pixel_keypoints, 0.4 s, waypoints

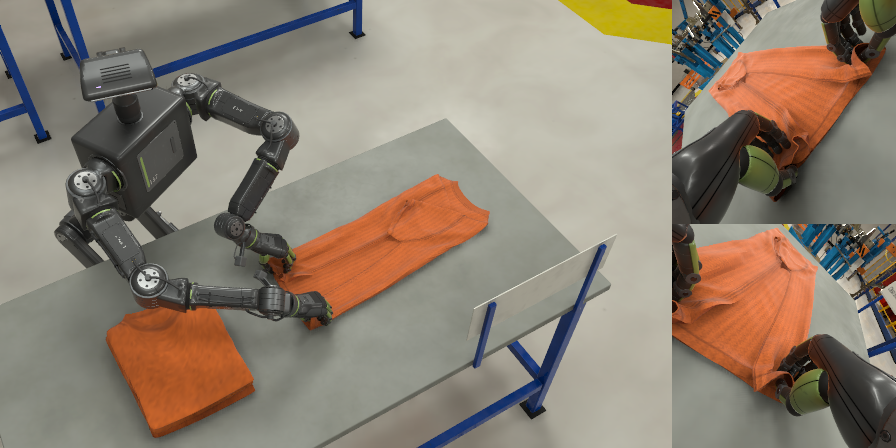R -67 253 2013, 5 63 78, 85 -44 30, 5, tips 17 44 118, 21 62 123, 4 67 123, -12 67 122, -28 69 109. L -165 128 2118, 5 64 77, -99 14 -5, 25, tips 16 -29 124, 21 -69 125, 4 -70 124, -13 -67 122, -28 -69 109. Base. Camera 1721, -1 -64 -77

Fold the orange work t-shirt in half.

R472601501472640501478635500t500506499i500494499m500494500r500494500l500494500 L437528501438568501446566501t502481494i499512497m500506499r500504500l500505500
